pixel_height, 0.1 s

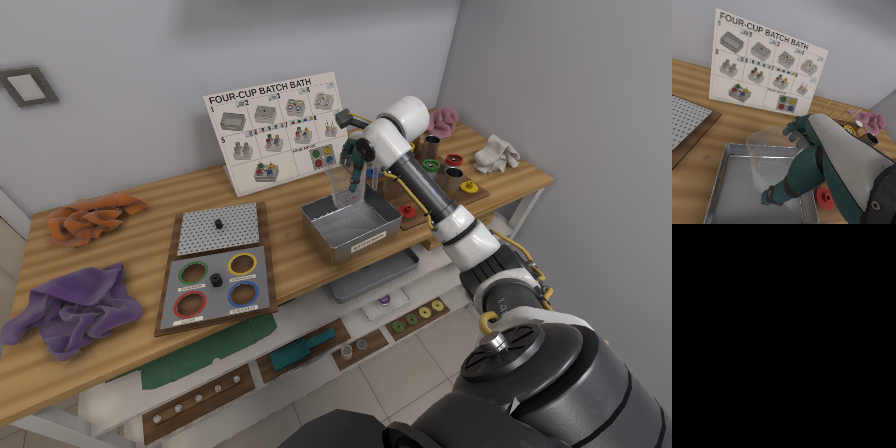R 33 443 611, -29 96 -2, -16 -3 99, 87, tips 15 -7 124, 21 96 125, 3 94 126, -13 87 122, -28 91 108. Base. Head -37 45. Camera 638, 0 71 70, 100 -1 0

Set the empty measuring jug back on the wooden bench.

R336171198496504520485t500526503i498478501m500489499r501499500l500500500 B500500500
